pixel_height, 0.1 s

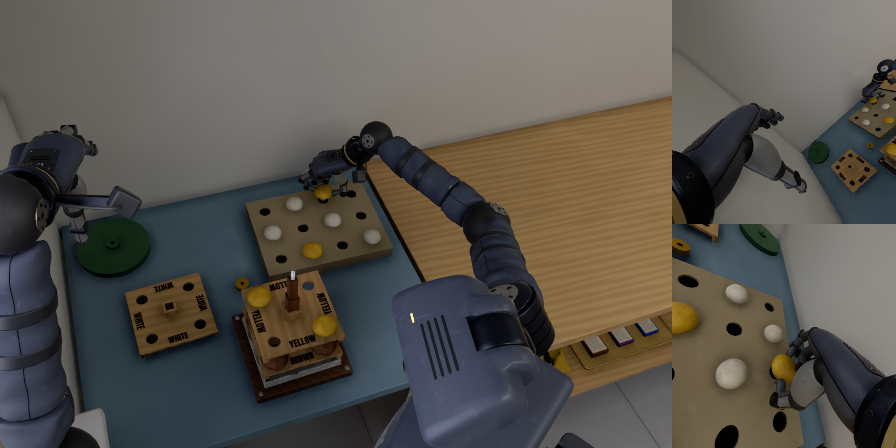R 46 1147 1055, 0 100 1, -98 0 19, 24, tips 17 20 107, 17 73 107, 6 45 63, -10 42 56, -22 41 51. L -272 605 541, -4 94 33, 10 34 -94, 96, tips 15 12 123, 21 -106 124, 4 -106 125, -13 -107 122, -28 -104 102. Base. Camera 1199, 5 77 64, 100 -7 0

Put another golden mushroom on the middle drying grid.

R322189078500496500485t500507499i501494498m500500500r500500500l500500500 L083191594
